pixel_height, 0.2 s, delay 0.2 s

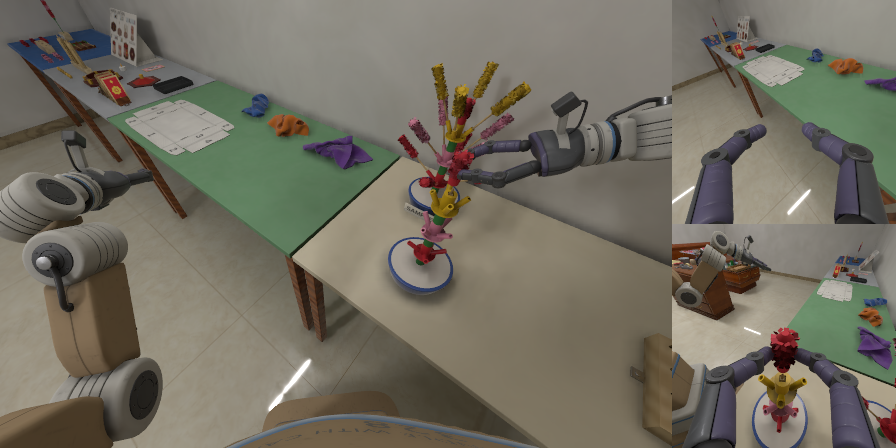R 227 270 368, -89 41 22, 24 0 97, 22, tips 0 -20 146, 0 19 146. L -433 329 424, -26 44 86, 96 10 25, 41, tips 0 29 146, 0 -28 147. Base. Head -6 49. Camera 623, 0 75 66, 100 0 0

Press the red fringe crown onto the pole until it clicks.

R468169349500500501484t500520491i500472487 L125173294500500500501t500500500i500499500 B500500500 E500500
